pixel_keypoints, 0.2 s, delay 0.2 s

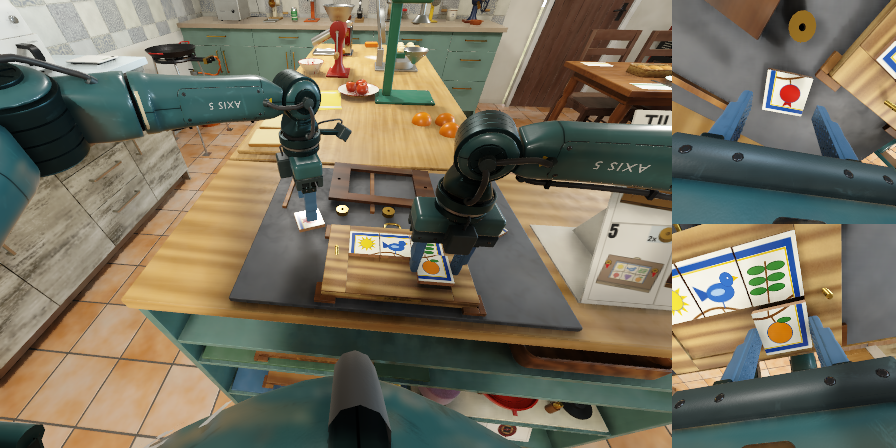R 162 66 432, -1 73 69, 100 7 -6, 55. L -60 -43 544, 1 73 69, 30 65 -70, 69. Base. Camera 404, 0 -73 -69

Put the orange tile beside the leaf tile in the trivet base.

R618481523575560518614565519 L465387500 B500500500
